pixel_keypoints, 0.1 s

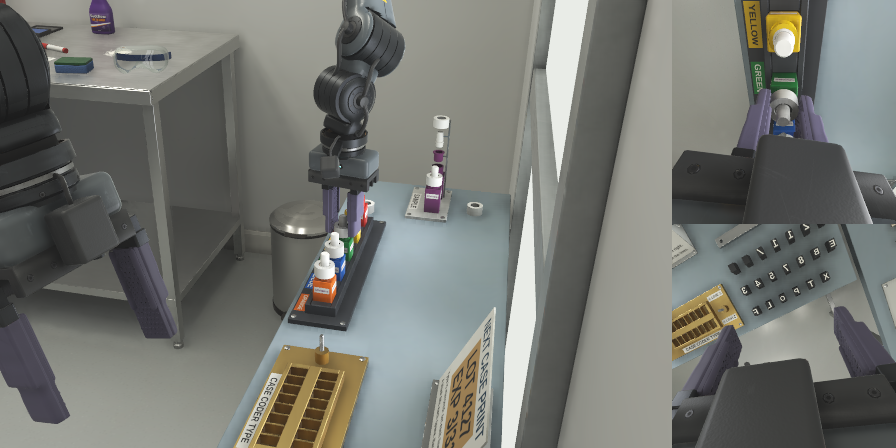R -162 95 497, 29 91 28, -49 39 -78, 94. L 11 1 1099, -1 89 45, 91 19 -36, 27. Base. Camera 586, 1 -89 -46

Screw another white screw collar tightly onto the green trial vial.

R200465501 L507392500516503502495496498 B500500500
